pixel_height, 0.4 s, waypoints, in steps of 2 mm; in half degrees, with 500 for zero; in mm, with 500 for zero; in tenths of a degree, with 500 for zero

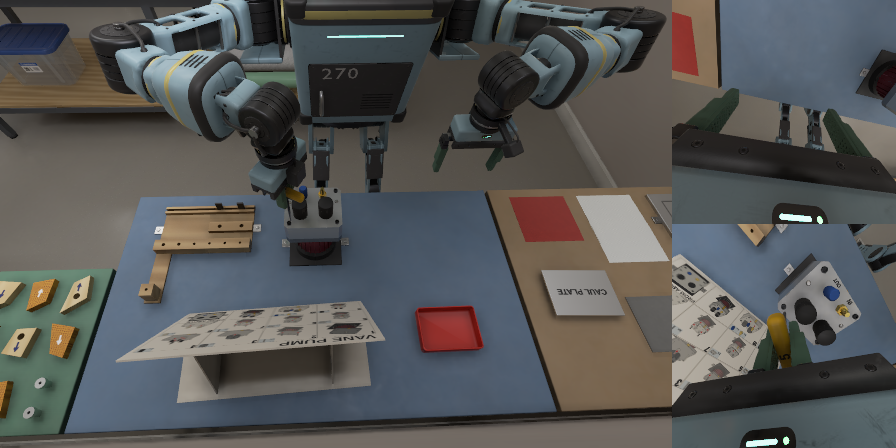R -91 549 394, 0 100 -1, 46 1 89, 15. L 290 554 494, 0 100 0, -100 0 -5, 110. Base. Camera 1643, 2 85 52, 100 -2 0

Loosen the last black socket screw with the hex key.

R282199542500500500486 L463164544 B500500500
